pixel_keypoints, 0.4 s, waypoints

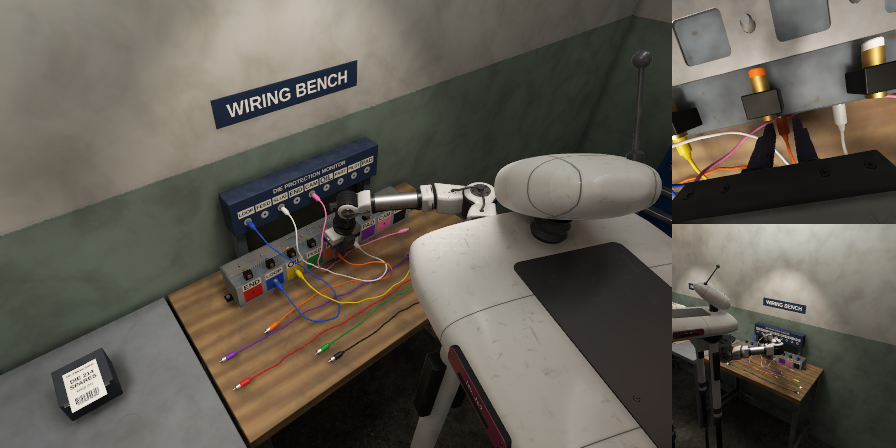R 10 92 1367, -10 66 74, 80 -39 46, 24. Base. Camera 1872, -1 -76 -65

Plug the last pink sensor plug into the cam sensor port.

R522477413511519423524515416 B500500500
